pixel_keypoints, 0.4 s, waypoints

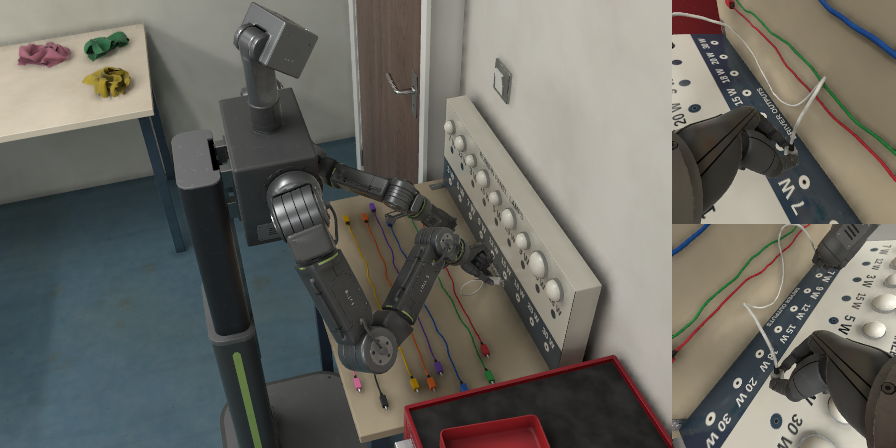R 361 127 1742, 74 66 11, 21 -39 90, 2, tips 14 29 104, 13 49 105, 5 37 53, -8 36 47, -18 35 42. L 301 9 2001, 52 1 85, -59 -72 37, 2, tips 14 -29 104, 13 -49 106, 5 -38 53, -9 -36 47, -18 -35 43. Base. Camera 1440, -6 -74 -67

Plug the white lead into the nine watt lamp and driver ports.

R622523494661566506659562503t502525488i505475487m500500500r500500500l500500500 L597511503621514496622521498t502474488i505526486m500500500r500500500l500500500 B500500500
